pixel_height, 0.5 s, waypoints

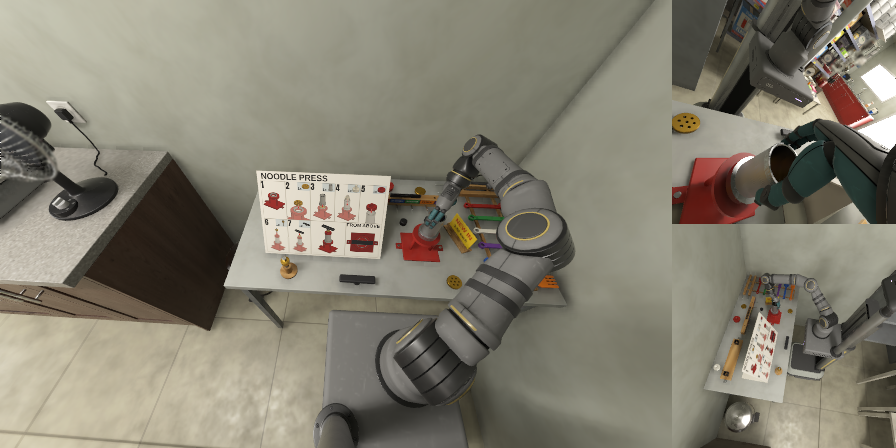R 314 554 423, 0 100 0, -70 0 -71, 60, tips 13 3 105, 17 76 106, 4 76 106. Base. Head 3 54. Camera 736, 0 81 59, 100 0 0

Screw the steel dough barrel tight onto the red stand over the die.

R436217184500500499490t500506500i500495500m500493500 B500501500 E499500
